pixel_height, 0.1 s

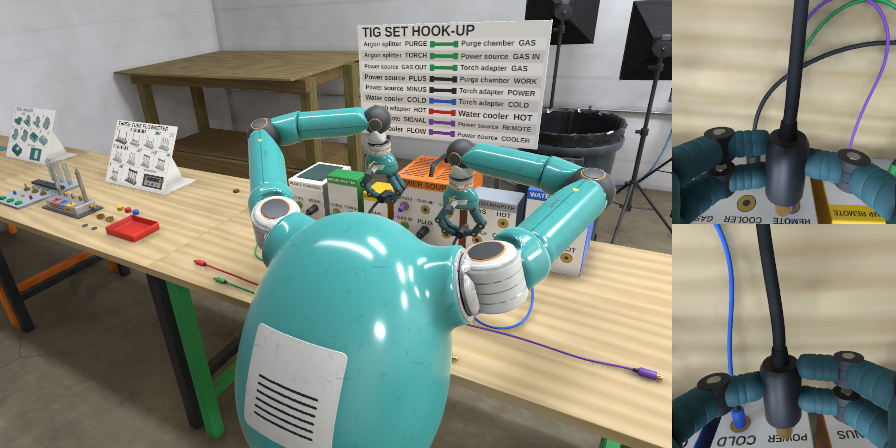R 288 615 1133, 5 99 10, -84 -1 54, 18, tips 0 -19 129, 12 16 131, -12 16 130. L 96 542 1225, 6 99 10, -85 0 53, 18, tips 0 19 129, 12 -16 130, -12 -16 130. Base. Camera 762, -3 44 90, 100 7 0

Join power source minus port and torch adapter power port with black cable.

R462244101500499500485t500517491i500485492m500486492 L387203201500500500485t500485492i500515491m500515492 B500500500
